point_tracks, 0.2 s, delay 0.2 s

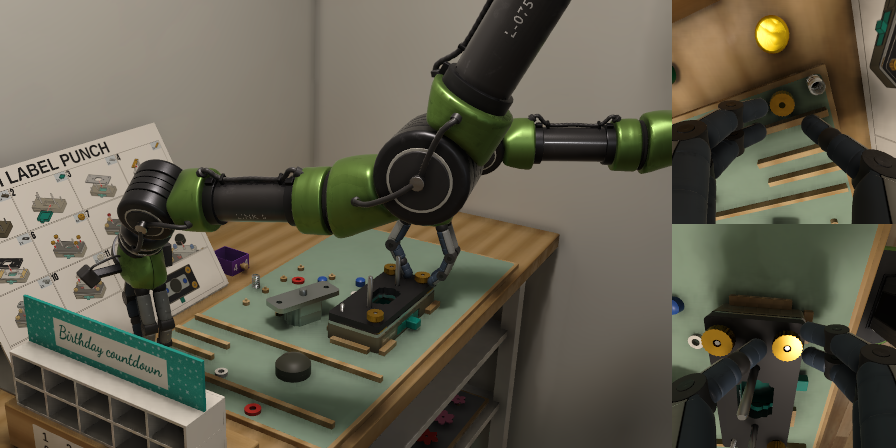R 137 77 1329, -3 93 37, 93 16 -33, 28, tips 0 -23 145, 12 22 147, -12 22 147. L -260 156 1139, -2 93 36, -55 -31 78, 28, tips 0 23 145, 12 -21 146, -12 -22 147. Base. Camera 630, 2 -93 -37
0: (425.4, 200.8, 1.284)
1: (406.1, 268.3, 1.336)
2: (434.7, 273.7, 1.321)
3: (0.000, -0.023, 0.145)
4: (0.012, 0.022, 0.147)
5: (-0.012, 0.022, 0.147)
10: (139.5, 256.8, 1.095)
11: (139.3, 329.6, 1.157)
12: (152.1, 344.2, 1.120)
13: (0.000, 0.023, 0.145)
14: (0.012, -0.021, 0.146)
15: (-0.012, -0.022, 0.147)
base: (0.000, 0.000, 0.000)

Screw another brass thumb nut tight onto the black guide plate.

0: (425.9, 201.7, 1.281)
1: (413.9, 270.8, 1.330)
2: (427.7, 273.3, 1.322)
3: (0.000, -0.011, 0.143)
4: (0.012, 0.011, 0.145)
5: (-0.012, 0.011, 0.145)
10: (139.2, 256.9, 1.095)
11: (139.1, 329.7, 1.157)
12: (151.9, 344.2, 1.120)
13: (0.000, 0.023, 0.146)
14: (0.012, -0.022, 0.146)
